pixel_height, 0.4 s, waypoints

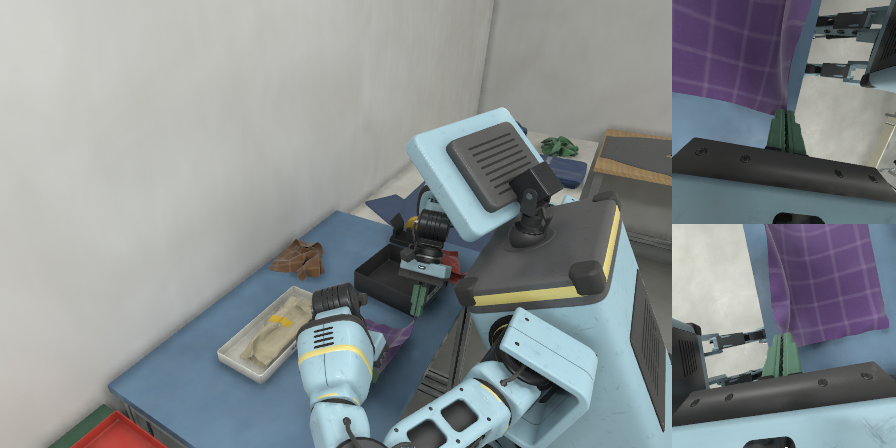R 188 717 820, -20 87 -45, -84 9 54, 2. L 66 719 630, 33 94 7, 81 -25 -53, 2. Base. Camera 821, 0 50 86, 100 1 0

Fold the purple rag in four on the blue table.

R414309105500500498501 L368372103499500500498 B500500500
